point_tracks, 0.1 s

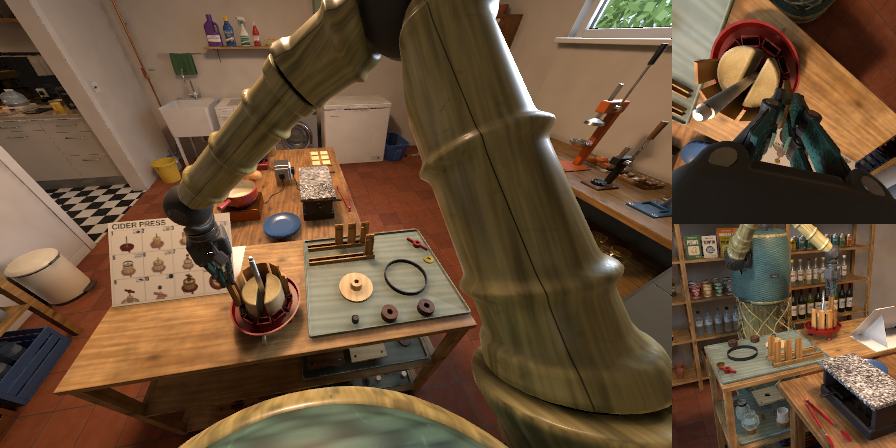R -296 139 602, 1 77 64, -89 29 -34, 8. Base. Head -8 40. Camera 742, 0 -77 -64
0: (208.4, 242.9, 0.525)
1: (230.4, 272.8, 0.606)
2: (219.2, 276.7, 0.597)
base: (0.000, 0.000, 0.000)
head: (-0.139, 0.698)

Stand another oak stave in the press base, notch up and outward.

0: (212.7, 250.9, 0.542)
1: (231.8, 279.3, 0.623)
2: (224.0, 282.1, 0.616)
head: (-0.137, 0.698)
